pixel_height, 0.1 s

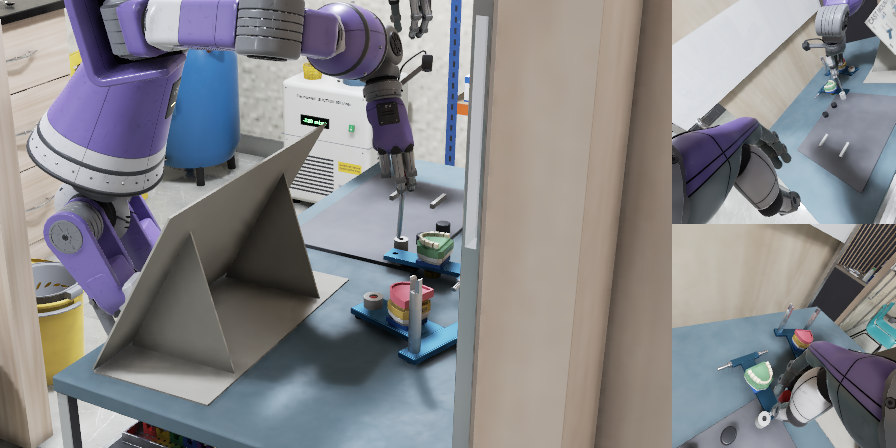R 112 654 1676, 13 98 14, 5 14 -99, 9, tips 15 35 125, 23 59 125, 6 59 126, -10 40 66. L 139 506 2127, 0 100 0, -59 0 81, 39, tips 15 -20 124, 24 -73 125, 7 -74 126, -10 -41 66. Base. Camera 798, 0 40 92, 100 0 0

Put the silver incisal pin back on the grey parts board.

R403180144504500494498t500501500i500500500m500498499r500500500 L406028292500500500501i500499500m499499500r500500500 B500500500
